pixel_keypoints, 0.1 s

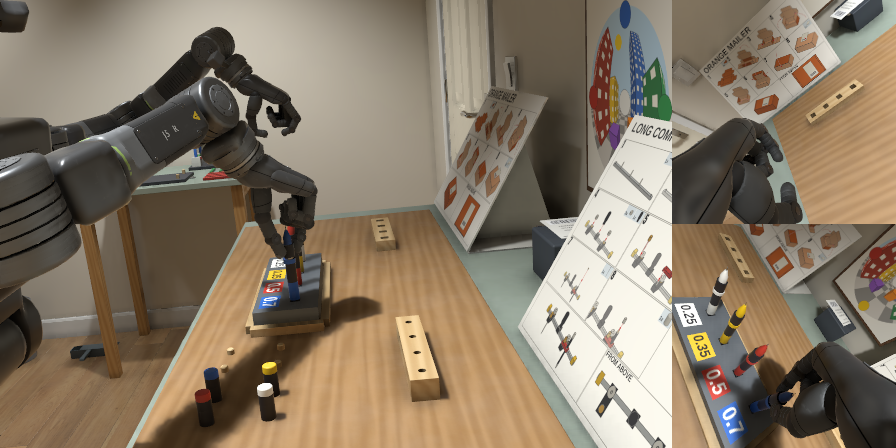R -66 30 939, 10 97 23, 83 -21 52, 3, tips 14 34 124, 16 59 125, 7 45 63, -10 43 57, -22 41 51. L -126 -177 1412, 10 97 24, -99 10 2, 15, tips 17 -26 107, 17 -68 108, 6 -43 74, -9 -40 66, -21 -39 59. Base. Camera 371, -10 -97 -24

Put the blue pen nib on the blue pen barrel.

R441404501444533507458530495t503511497i502489496m500500499r500500499l501500501 L432284500432373500445370500t500500500m500500500r500500500l500500500 B500500500
